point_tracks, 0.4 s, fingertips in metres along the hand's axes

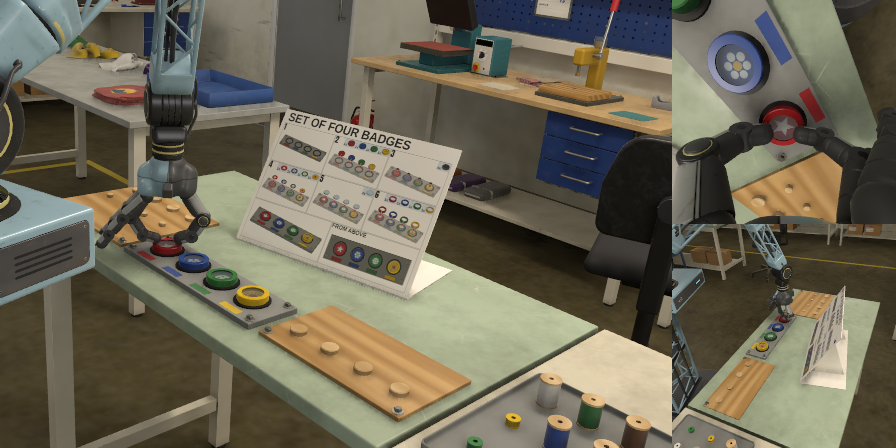R -334 36 1549, -9 94 34, -99 -3 -17, 23, tips 0 -25 157, 30 120 161, 0 21 158, -30 121 160. Camera 615, 9 -94 -34
0: (166.6, 183.4, 1.508)
1: (176.9, 241.6, 1.553)
2: (154.6, 241.0, 1.545)
3 thumb: (0.000, -0.025, 0.157)
4 index: (0.030, 0.120, 0.161)
5 middle: (0.000, 0.021, 0.158)
6 ring: (-0.030, 0.121, 0.160)

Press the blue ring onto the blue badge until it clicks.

0: (167.0, 177.9, 1.504)
1: (179.0, 236.5, 1.549)
2: (152.6, 235.6, 1.541)
3 thumb: (0.000, -0.028, 0.158)
4 index: (0.030, 0.124, 0.157)
5 middle: (0.000, 0.026, 0.160)
6 ring: (-0.030, 0.125, 0.156)
